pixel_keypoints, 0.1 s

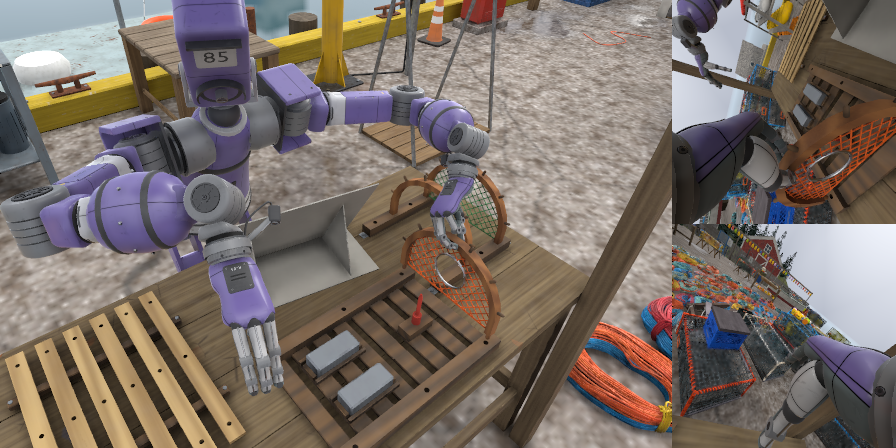R -103 181 680, 6 91 42, 38 37 -85, 96, tips 15 -12 123, 21 106 124, 4 106 125, -13 107 122. L 265 38 1079, 32 92 22, 78 -39 48, 15, tips 15 -31 125, 24 -60 126, 7 -61 125, -10 -43 55. Base. Camera 962, 2 -77 -64

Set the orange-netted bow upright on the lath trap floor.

R414582500t500500500i500500500m500500500r500500500 L603450503620522500614528507t502481494i498510496m499508497r500501501 B500500500
